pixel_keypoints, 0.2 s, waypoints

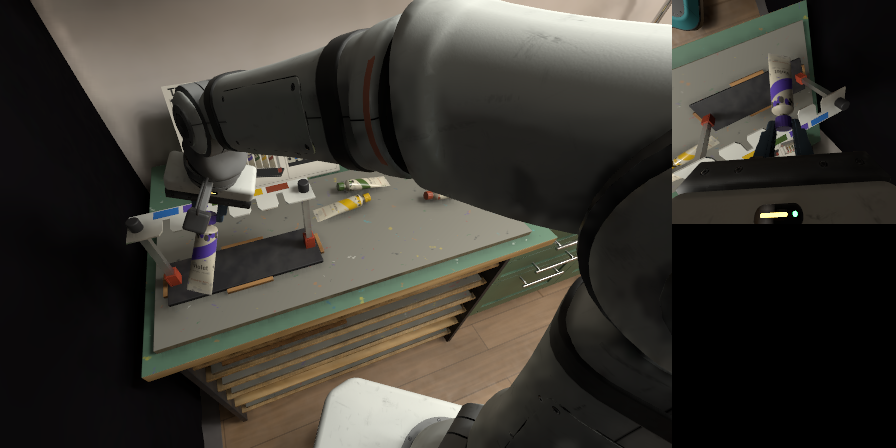R -207 -19 511, -37 42 83, -93 -13 -35, 22. Base. Head 14 49. Camera 623, 0 -66 -75

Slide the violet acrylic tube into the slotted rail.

R363464487373496501360500514 B500500500
